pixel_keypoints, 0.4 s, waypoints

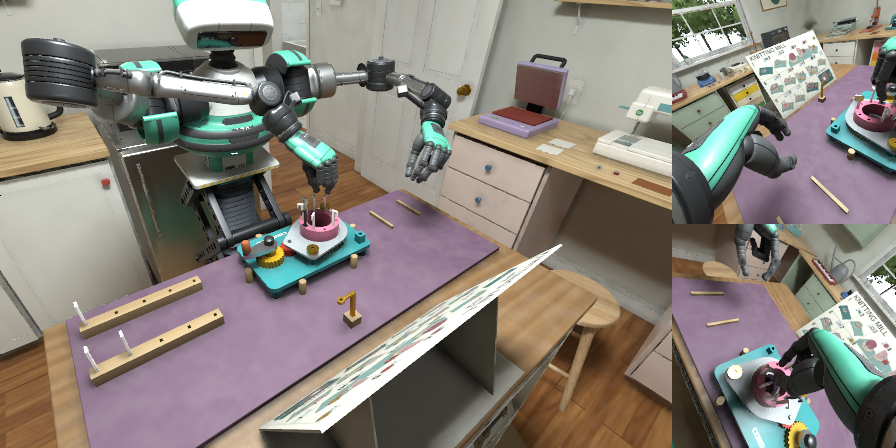R -32 -81 791, 3 82 58, 95 16 -28, 3, tips 15 34 124, 16 60 126, 7 44 72, -10 41 64, -22 40 58. L 189 -122 856, -41 88 25, -22 -36 90, 31, tips 15 -24 124, 23 -69 125, 6 -70 125, -10 -40 66, -22 -39 60. Base. Camera 558, 4 -82 -57

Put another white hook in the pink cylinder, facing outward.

R424404354428486365436486374t500500500i500501500m500500502r500500502l500500501 L599355499571421503580429496t500500500m500499500r500500500l500500500 B500500500
